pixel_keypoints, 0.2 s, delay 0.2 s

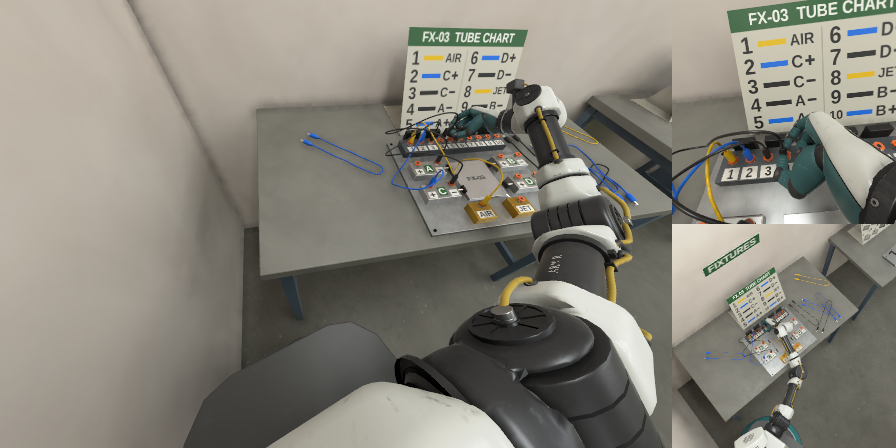R 350 -284 698, -71 30 64, 15 -82 55, 2, tips 18 35 107, 19 58 108, 6 45 63, -10 43 56, -22 42 51. Base. Head -27 48. Camera 486, 7 -54 -84

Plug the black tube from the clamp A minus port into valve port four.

R654328502610366506610362499t501507497i501493496m500499500r500500500l501499500 B500500500
